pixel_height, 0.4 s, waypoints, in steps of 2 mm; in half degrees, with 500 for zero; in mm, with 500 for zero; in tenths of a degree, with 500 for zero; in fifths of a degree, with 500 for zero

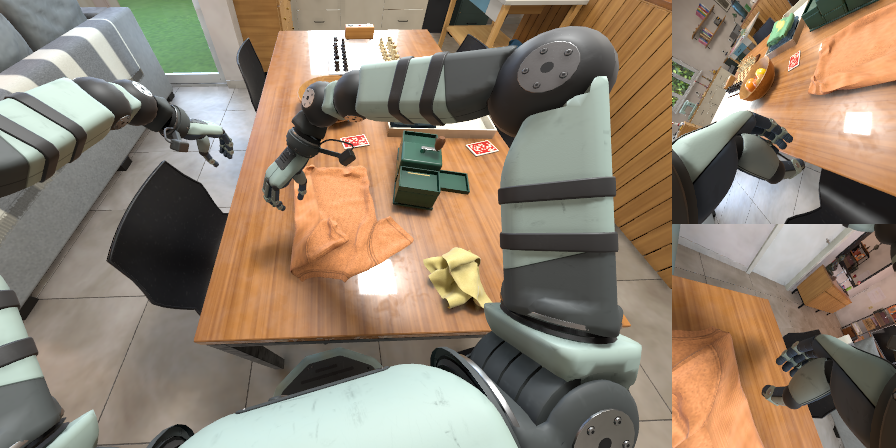R -97 398 337, 0 100 0, -84 0 -54, 32, tips 13 17 104, 18 62 105, 3 62 105, -10 63 102. L -282 396 471, 0 100 -2, -55 -1 -83, 26, tips 13 -20 104, 18 -58 105, 4 -59 105, -11 -60 102. Base. Head -14 55. Camera 1277, 0 82 57, 100 0 0

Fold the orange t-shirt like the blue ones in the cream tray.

R290199440500500500499t500499500i500500500m500501500r500500500 L221157441500500500499t500499500i500500500m500500500r500500500 B500503374
